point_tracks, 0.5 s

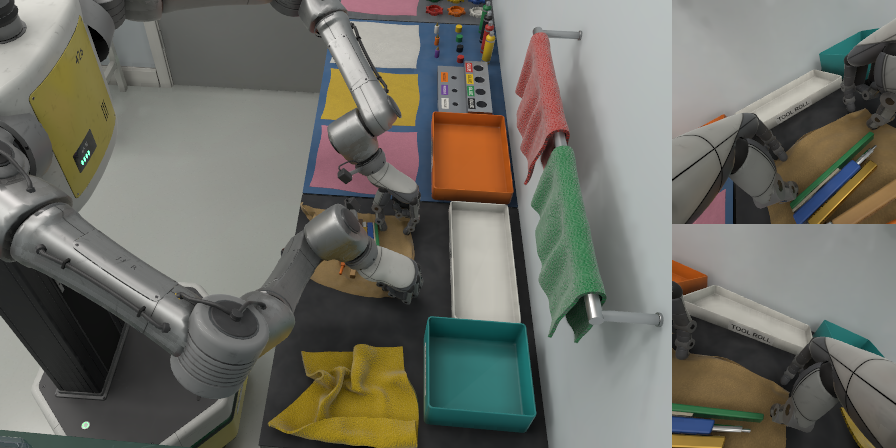R 122 126 1221, 8 51 86, 95 21 -22, 18, tips 15 28 134, 17 75 136, 7 47 80, -11 43 71. L 127 7 1323, -2 79 62, -98 -14 14, 19, tips 14 -26 134, 17 -75 136, 7 -47 80, -11 -44 71. Base. Camera 1036, 0 -64 -77
0: (397.2, 258.9, 1.119)
1: (387.6, 284.9, 1.225)
2: (406.2, 289.3, 1.217)
3: (0.015, 0.028, 0.134)
4: (0.017, 0.075, 0.136)
5: (0.007, 0.047, 0.080)
6: (-0.011, 0.043, 0.071)
10: (399.5, 179.8, 1.248)
11: (385.4, 225.1, 1.325)
12: (403.7, 227.6, 1.320)
13: (0.014, -0.026, 0.134)
14: (0.017, -0.075, 0.136)
15: (0.007, -0.047, 0.080)
16: (-0.011, -0.044, 0.071)
base: (0.000, 0.000, 0.000)

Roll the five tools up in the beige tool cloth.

0: (396.8, 259.0, 1.119)
1: (389.1, 285.3, 1.225)
2: (404.9, 289.0, 1.218)
3: (0.016, 0.033, 0.133)
4: (0.017, 0.070, 0.135)
5: (0.007, 0.047, 0.077)
6: (-0.011, 0.044, 0.069)
10: (398.8, 180.6, 1.250)
11: (388.0, 226.2, 1.327)
12: (400.7, 227.9, 1.323)
13: (0.015, -0.034, 0.133)
14: (0.017, -0.067, 0.134)
15: (0.007, -0.047, 0.074)
16: (-0.011, -0.044, 0.066)
